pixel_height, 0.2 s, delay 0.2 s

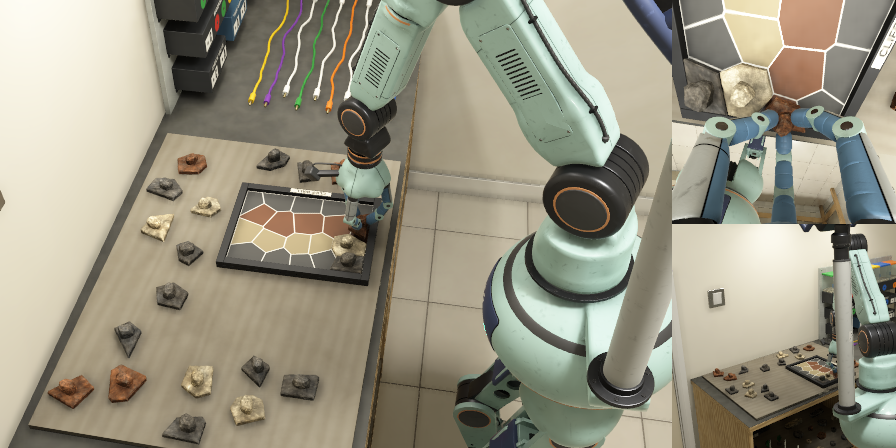R 56 1087 1024, -1 100 0, 47 0 88, 16, tips 0 -15 146, 15 8 145, -13 8 146. Base. Camera 1145, 1 73 68, 100 -1 0

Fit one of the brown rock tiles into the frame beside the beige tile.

R360220049500500500485t500508497i494496497m509493495 B500500500
